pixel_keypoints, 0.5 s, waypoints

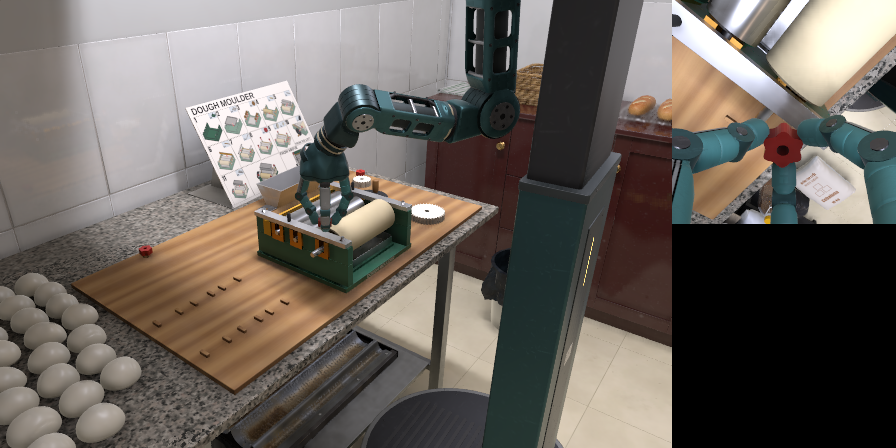R -21 -8 1093, 0 90 44, 88 21 -43, 24, tips 0 -21 152, 17 10 152, -17 10 152. Base. Camera 644, -1 -90 -44

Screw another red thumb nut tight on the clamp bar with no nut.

R506410490499495484513496498t500514494i488488493m512489492 B500500500
